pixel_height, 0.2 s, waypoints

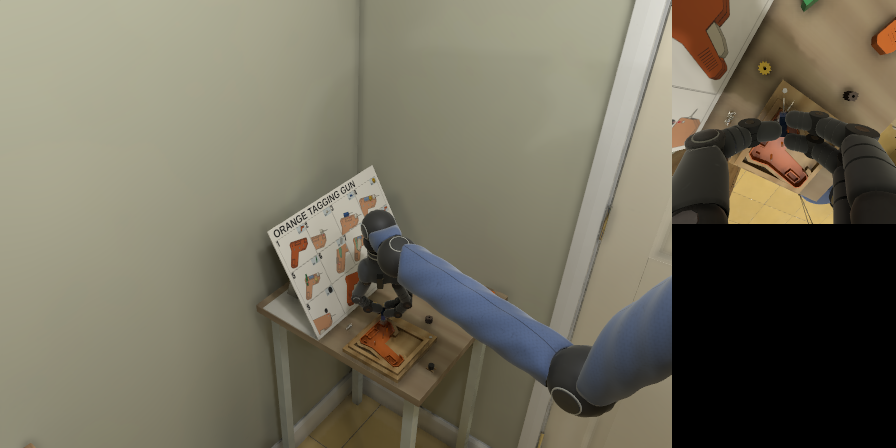R 111 997 1095, 8 100 5, 99 -8 -13, 3, tips 0 -14 159, 15 11 160, -15 11 161. Base. Camera 1056, 0 56 83, 100 1 0

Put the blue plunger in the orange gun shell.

R377316056477528494497t500502499i500498499m500498499 B500500500
